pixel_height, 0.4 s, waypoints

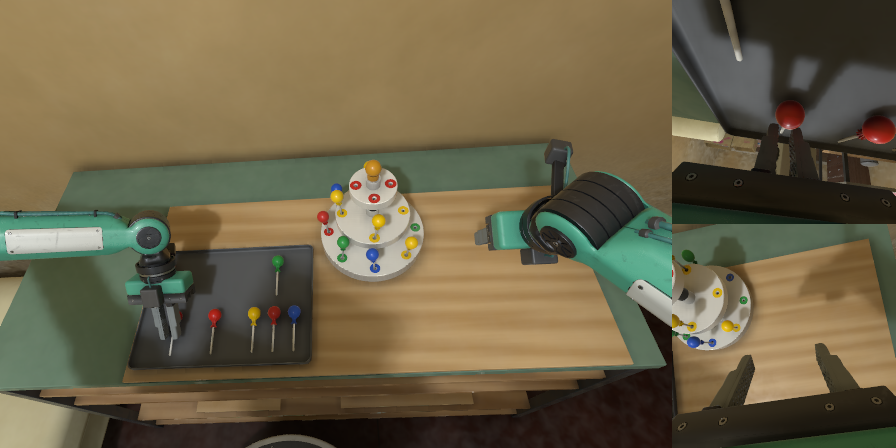R 231 521 309, -1 90 44, 100 0 2, 70. L -379 727 238, 1 76 -65, 100 0 2, 14. Base. Camera 763, -6 83 55, 100 7 0

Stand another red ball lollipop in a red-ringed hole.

R506236243 L171332028500500500500 B500500500
